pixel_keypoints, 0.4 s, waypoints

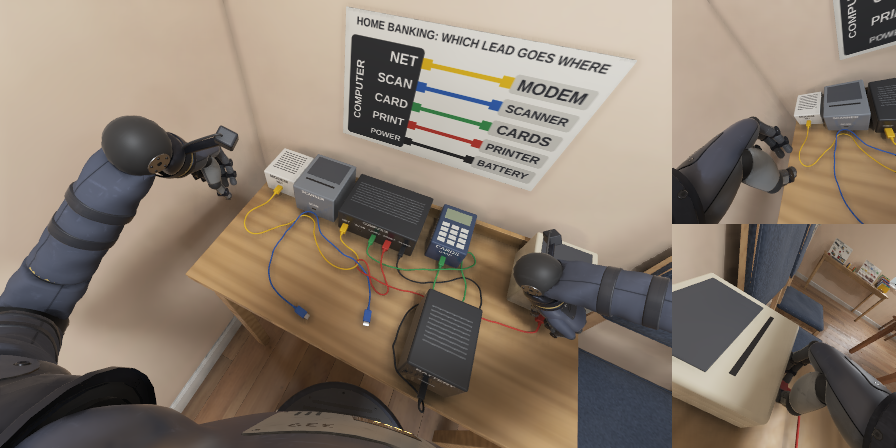R 464 205 645, 8 46 88, 88 39 -28, 11, tips 14 34 124, 23 60 125, 7 61 125, -10 43 56, -22 41 51. L -219 -75 580, 14 56 81, 12 81 -58, 20, tips 15 -30 125, 24 -64 125, 6 -64 125, -10 -40 66, -22 -40 59. Base. Head 9 54. Camera 685, 0 -58 -81

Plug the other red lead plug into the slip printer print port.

R738611510698627506708633511t505532485i498484493m498485493r500500500l500500500 L360372502390452505392434499t500500500m500500500r500500499l500500500 B500500500 E500500
